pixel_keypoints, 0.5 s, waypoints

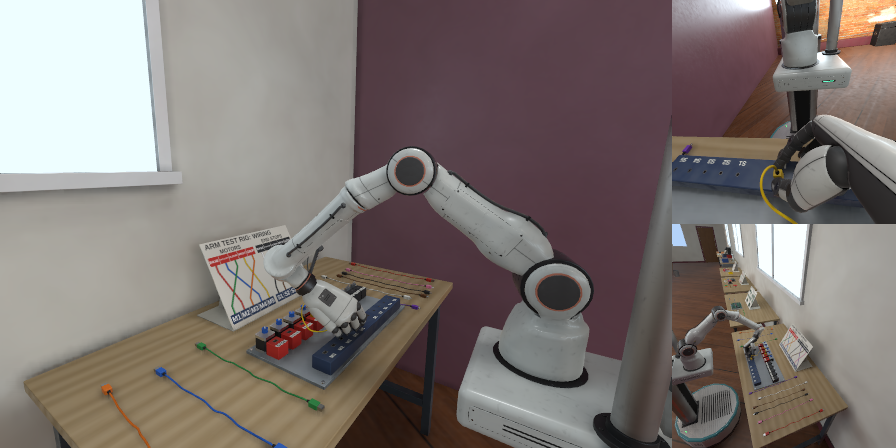R 52 294 951, 33 65 68, 75 26 -61, 0, tips 21 52 176, 32 82 178, 10 64 89, -14 61 79, -31 60 72. Base. Camera 533, 2 -98 -19

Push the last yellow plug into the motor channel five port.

R500595466510624472517630466t501495500i496503500m500499506r500497505l500500503 B500499500
